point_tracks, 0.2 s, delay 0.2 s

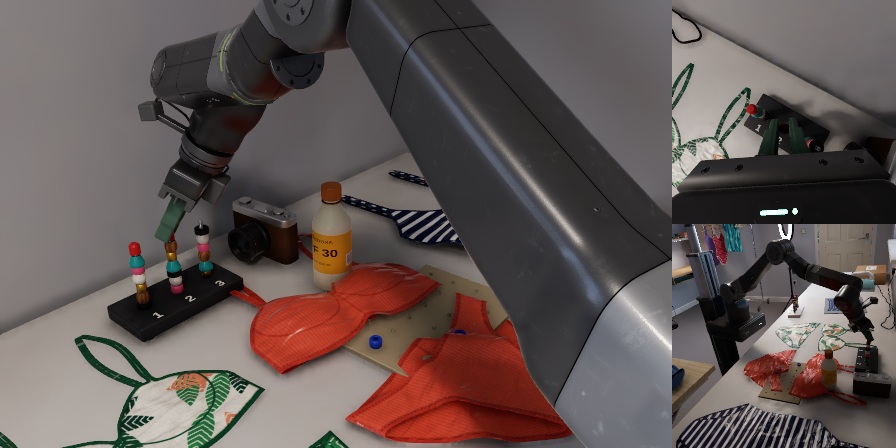R -236 6 887, -48 75 44, 12 -45 89, 14. Base. Camera 526, -1 -90 -45
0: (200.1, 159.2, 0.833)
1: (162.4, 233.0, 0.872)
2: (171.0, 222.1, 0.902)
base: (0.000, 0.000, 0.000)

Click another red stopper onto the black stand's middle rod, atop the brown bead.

0: (199.5, 157.6, 0.831)
1: (160.0, 234.1, 0.863)
2: (172.4, 218.4, 0.906)
